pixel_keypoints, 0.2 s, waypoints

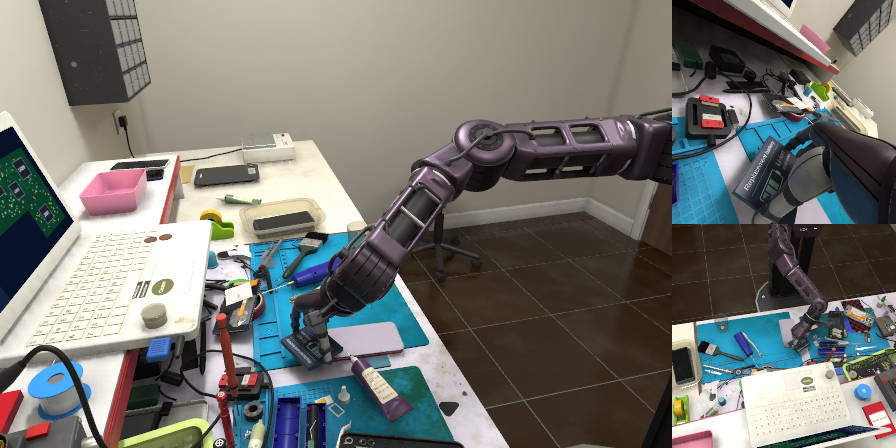R -41 189 700, -5 90 43, -62 -37 69, 52, tips 13 -5 105, 14 80 106, 5 38 53, -9 35 47, -18 35 43. Camera 1281, -3 -90 -44

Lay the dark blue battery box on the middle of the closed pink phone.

R520560557529665559507640542t501524503i500477500m500500500r500500500l501499501
